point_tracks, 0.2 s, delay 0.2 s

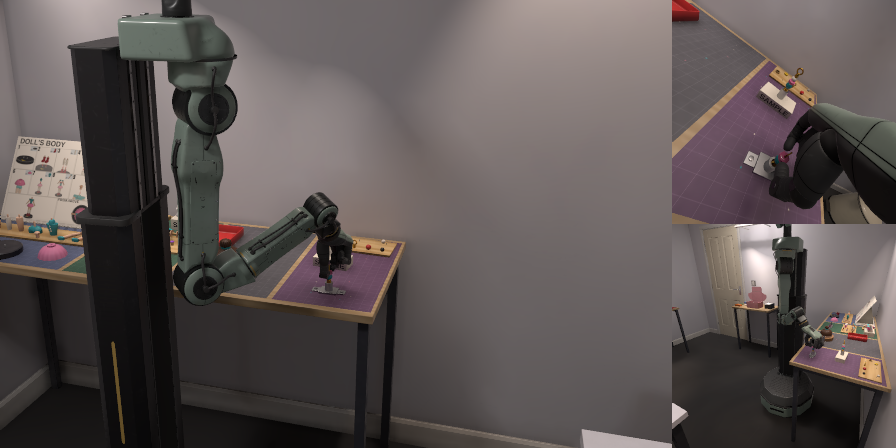R -15 140 1893, -2 94 34, 37 -31 87, 12, tips 22 33 129, 23 77 130, 8 53 80, -13 50 71. Base. Camera 1637, 2 -94 -35
0: (330.2, 233.0, 1.852)
1: (327.3, 275.8, 1.879)
2: (331.7, 271.3, 1.907)
3: (0.022, 0.033, 0.129)
4: (0.023, 0.077, 0.130)
5: (0.008, 0.053, 0.080)
6: (-0.013, 0.050, 0.071)
base: (0.000, 0.000, 0.000)

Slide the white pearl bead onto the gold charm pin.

0: (330.5, 226.6, 1.846)
1: (327.6, 269.6, 1.874)
2: (332.0, 265.3, 1.902)
3: (0.022, 0.034, 0.129)
4: (0.023, 0.078, 0.130)
5: (0.008, 0.053, 0.088)
6: (-0.013, 0.048, 0.079)
